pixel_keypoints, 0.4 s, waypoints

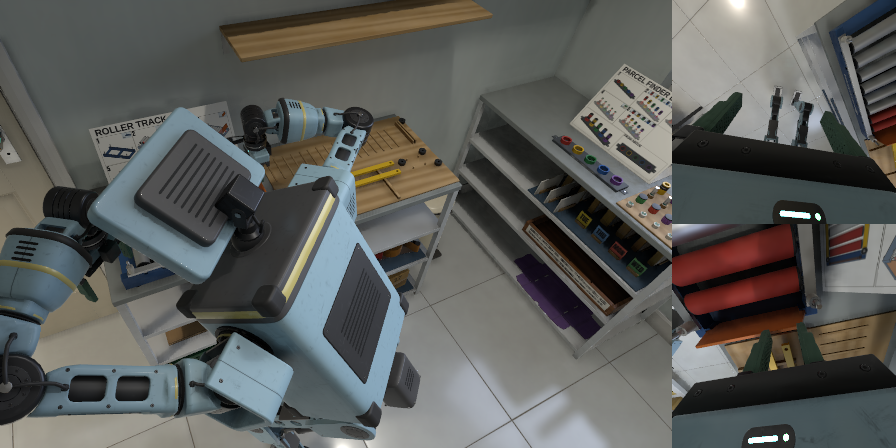R -252 -160 1429, -7 65 75, -45 -70 56, 36. L -484 106 946, -7 66 75, 31 -70 64, 110. Base. Camera 1880, 7 -66 -75

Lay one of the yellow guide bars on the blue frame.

R466381549469431546463416545 L255520500
